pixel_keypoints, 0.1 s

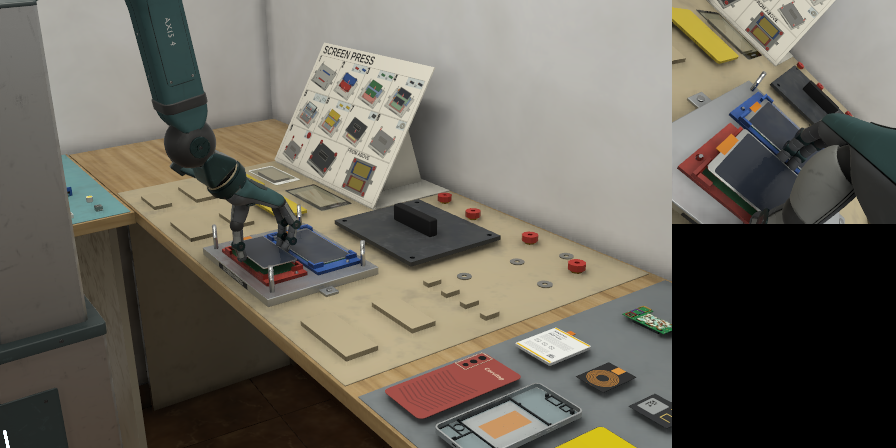R -120 39 1362, 4 92 38, 85 -23 47, 59, tips 15 7 124, 21 81 126, 4 81 125. Base. Camera 568, -3 -93 -36

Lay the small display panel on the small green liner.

R422438502410546504444532499t500506500i500497500m500499499 B500500500
